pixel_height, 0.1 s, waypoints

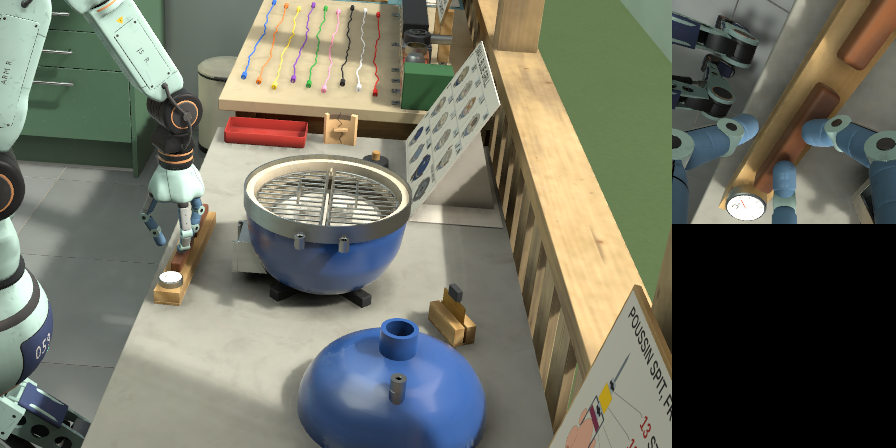R -234 843 1546, 0 100 1, 100 0 -9, 34, tips 0 -30 147, 20 12 144, -20 12 144. Base. Camera 901, 3 46 89, 100 -6 0

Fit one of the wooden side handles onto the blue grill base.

R182240059500500500542t500498500i524513505m475514505 B500500500
